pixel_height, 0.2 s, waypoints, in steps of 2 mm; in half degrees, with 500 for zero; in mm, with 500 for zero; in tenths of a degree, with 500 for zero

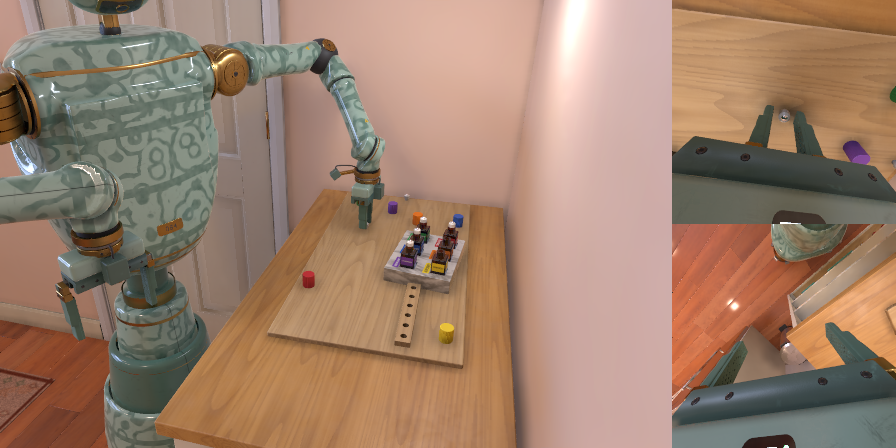R -346 498 668, 0 100 0, 66 0 75, 110. L 82 631 1261, 0 100 1, 37 0 93, 29. Base. Camera 1526, 0 45 89, 100 0 0

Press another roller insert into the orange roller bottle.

R115312514 L364220448500500500471 B500500500
